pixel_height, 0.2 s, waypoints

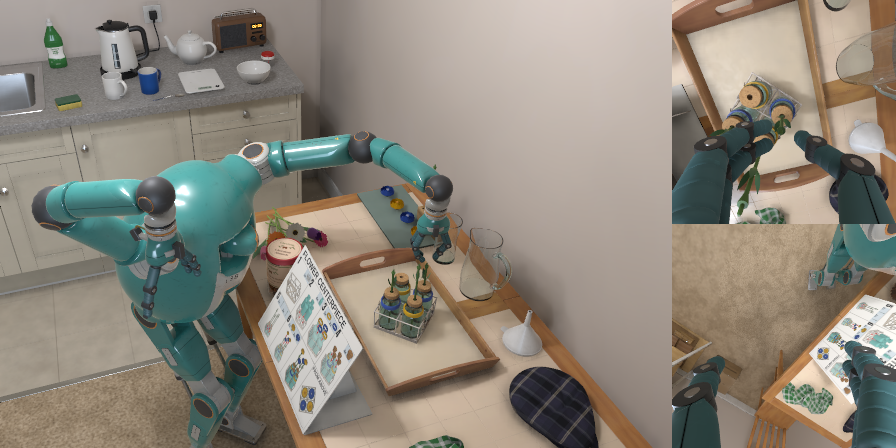R -319 949 1049, 0 100 0, 46 0 89, 126, tips 0 -75 146, 12 74 147, -12 74 147. L 296 1207 1498, 0 100 4, 100 0 5, 23, tips 0 20 145, 12 -21 147, -12 -20 147. Base. Camera 1454, 1 59 80, 100 -2 0

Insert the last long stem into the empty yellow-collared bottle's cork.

R170288505 L429242260498484499501t500500500i500501500m500499500
